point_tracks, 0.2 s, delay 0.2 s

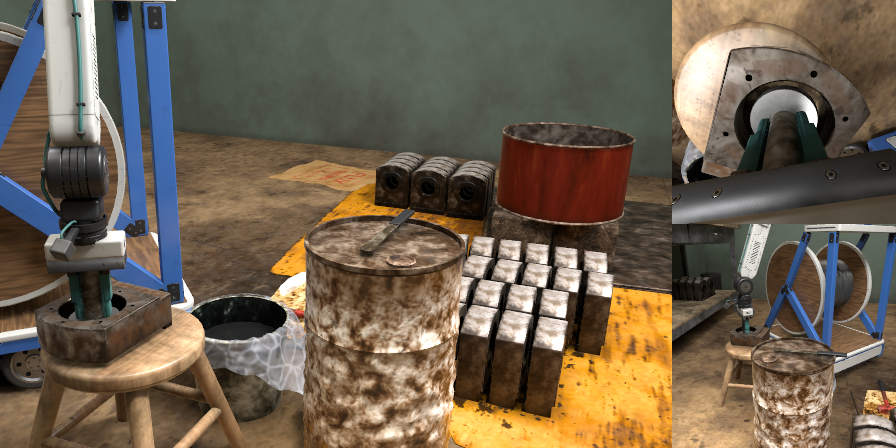R -384 134 1052, -2 95 32, -98 5 -21, 30. Camera 807, 2 -95 -32
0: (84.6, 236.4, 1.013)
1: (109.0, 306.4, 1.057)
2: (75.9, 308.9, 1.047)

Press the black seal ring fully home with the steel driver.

0: (85.3, 242.4, 1.018)
1: (106.2, 312.4, 1.060)
2: (80.0, 314.4, 1.052)
